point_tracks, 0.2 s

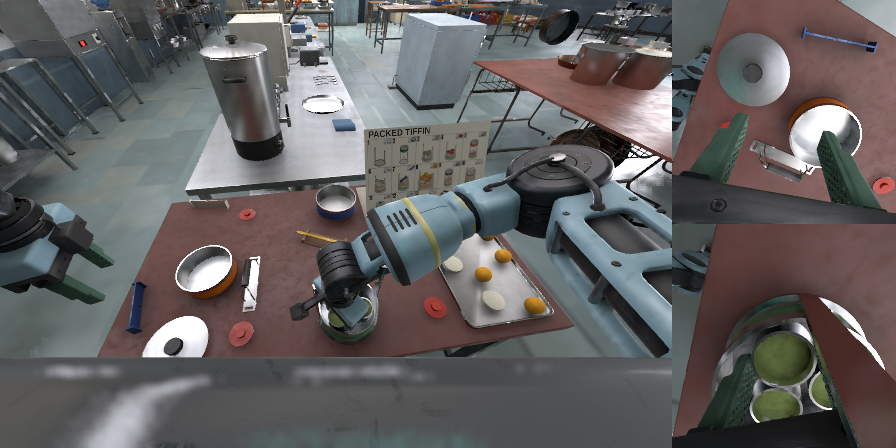R 8 211 521, 0 66 75, -67 -55 49, 51. L -400 91 376, 0 66 75, -38 -70 61, 60. Base. Head 0 49. Camera 589, 0 -66 -75
0: (338.9, 291.7, 0.431)
1: (349.0, 325.8, 0.503)
2: (328.2, 302.9, 0.538)
10: (21.6, 232.6, 0.286)
11: (102.9, 258.2, 0.401)
12: (90.2, 298.8, 0.352)
base: (0.000, 0.000, 0.000)
head: (0.000, 0.849)

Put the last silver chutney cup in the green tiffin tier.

0: (339.0, 293.9, 0.438)
1: (347.3, 325.5, 0.514)
2: (329.7, 305.8, 0.543)
10: (21.4, 232.5, 0.285)
11: (102.8, 258.1, 0.400)
12: (90.1, 298.8, 0.352)
head: (0.000, 0.848)
